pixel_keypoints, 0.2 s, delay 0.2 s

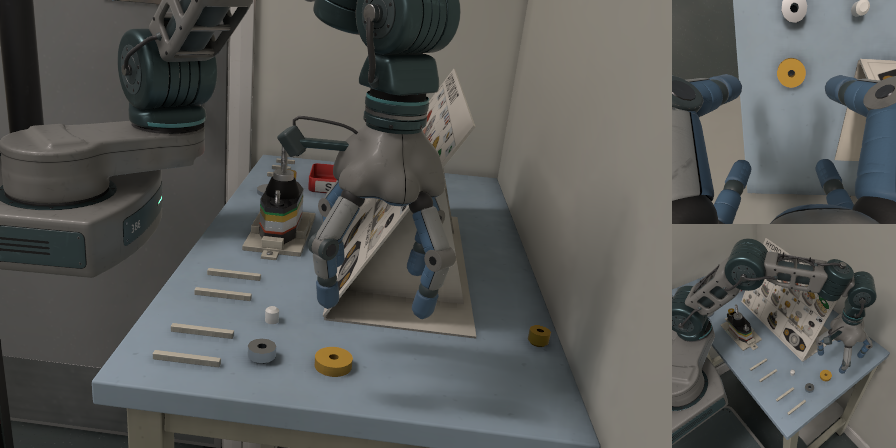R 42 53 705, -9 92 38, 74 -19 64, 108, tips 0 -64 158, 63 0 158, 0 63 158, -65 0 158. Base. Camera 430, 7 -93 -37

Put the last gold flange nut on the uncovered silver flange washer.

R637472523582653528655609514t500504500i497500499m500497499r505500500 B500500500
